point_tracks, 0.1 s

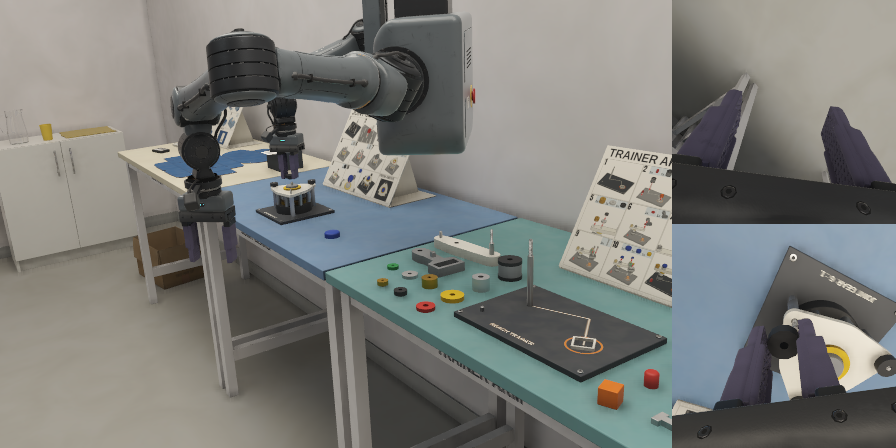R -140 -150 2049, 7 95 29, -91 -5 40, 25. L -238 59 1313, 7 95 30, -96 -1 26, 67. Base. Camera 601, -7 -95 -30
0: (284.9, 134.0, 2.014)
1: (295.3, 173.5, 2.040)
2: (282.2, 173.2, 2.058)
10: (204.0, 193.8, 1.277)
11: (191.6, 253.0, 1.324)
12: (232.8, 254.0, 1.301)
base: (0.000, 0.000, 0.000)

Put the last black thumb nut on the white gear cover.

0: (284.7, 136.2, 2.030)
1: (291.4, 175.2, 2.063)
2: (285.2, 175.2, 2.068)
10: (204.0, 193.9, 1.277)
11: (191.6, 253.1, 1.324)
12: (232.9, 254.1, 1.301)
